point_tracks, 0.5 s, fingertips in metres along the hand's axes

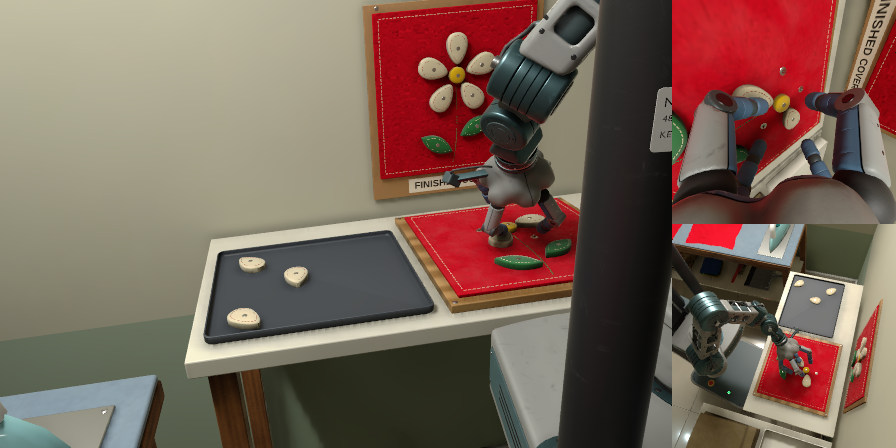R 309 -23 925, 28 46 84, 66 -73 18, 71, tips 0 -40 156, 50 0 158, 0 50 158, -50 0 157. Camera 409, -8 -92 -38
0: (514.9, 171.7, 0.824)
1: (499.2, 229.1, 0.917)
2: (530.8, 190.5, 0.933)
3 thumb: (0.000, -0.040, 0.156)
4 index: (0.050, 0.000, 0.158)
5 middle: (0.000, 0.050, 0.158)
6 ring: (-0.050, 0.000, 0.157)

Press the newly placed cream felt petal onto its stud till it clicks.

0: (513.5, 167.5, 0.823)
1: (492.0, 236.0, 0.911)
2: (538.7, 175.8, 0.936)
3 thumb: (0.000, -0.085, 0.155)
4 index: (0.052, 0.000, 0.158)
5 middle: (0.000, 0.052, 0.158)
6 ring: (-0.051, 0.000, 0.157)
